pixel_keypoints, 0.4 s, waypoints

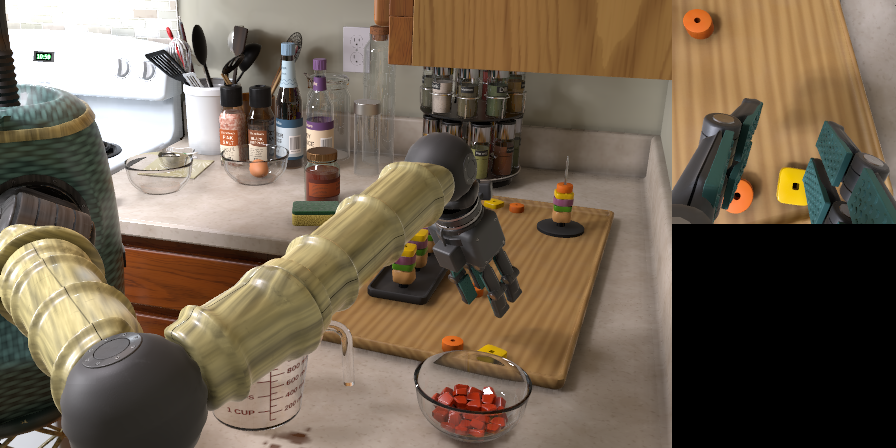R 213 91 1115, 38 69 62, 66 27 -70, 43. Base. Camera 1490, 0 -93 -36

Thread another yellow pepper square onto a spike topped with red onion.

R641538473640615477680635481 B501500500
